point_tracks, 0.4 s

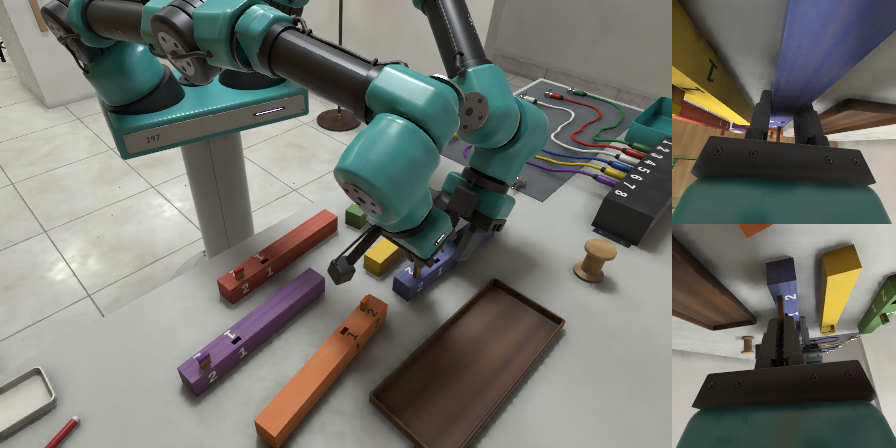R 115 36 599, 35 48 81, -67 -48 57, 5. L 177 33 681, -36 88 31, 67 48 -57, 30. Camera 489, 1 -77 -64
0: (399.4, 203.9, 0.503)
1: (427.7, 254.1, 0.592)
2: (413.3, 244.7, 0.606)
10: (487.3, 173.2, 0.643)
11: (464.3, 253.2, 0.666)
12: (437.8, 236.8, 0.695)

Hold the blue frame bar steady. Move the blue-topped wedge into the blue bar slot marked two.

0: (399.4, 207.7, 0.506)
1: (426.0, 256.1, 0.597)
2: (414.6, 248.5, 0.609)
10: (486.3, 175.6, 0.646)
11: (455.5, 250.2, 0.678)
12: (444.9, 243.6, 0.689)
